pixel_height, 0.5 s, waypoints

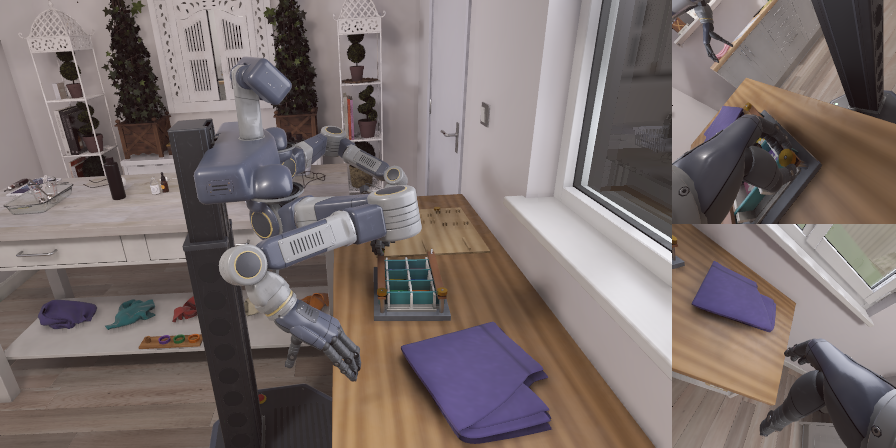R -56 552 650, 0 100 0, 99 0 -14, 96, tips 15 -12 123, 21 106 124, 4 106 125, -13 107 122, -28 104 102. L 108 662 1310, -1 100 -4, 41 4 91, 20, tips 16 -30 124, 23 -65 125, 6 -65 125, -10 -40 65, -21 -39 59. Base. Camera 755, -2 40 92, 100 5 0

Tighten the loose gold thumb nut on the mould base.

R321363202500500500500 L380248093500617500483t503467486i498515495m500516493r500500494l501500495 B500500500
